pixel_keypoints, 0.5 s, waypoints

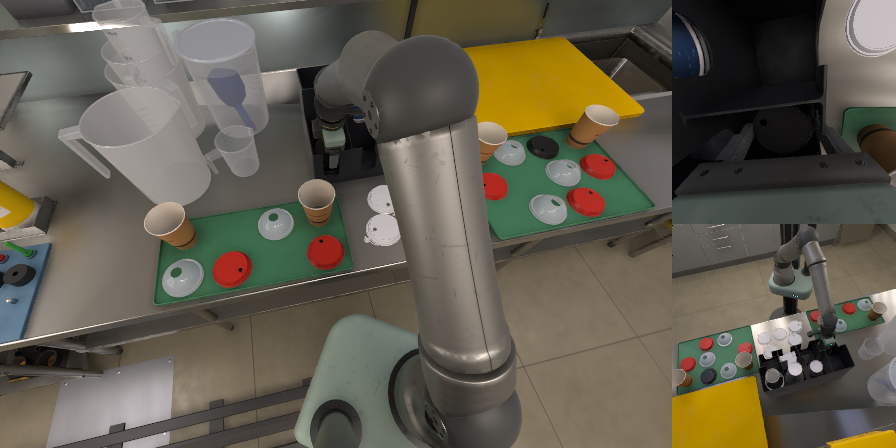R -17 -208 783, -5 31 95, 20 94 -29, 87. Base. Head 20 60. Camera 672, 0 -50 -87

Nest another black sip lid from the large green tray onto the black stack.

R494360538490377530497421535 B500500500
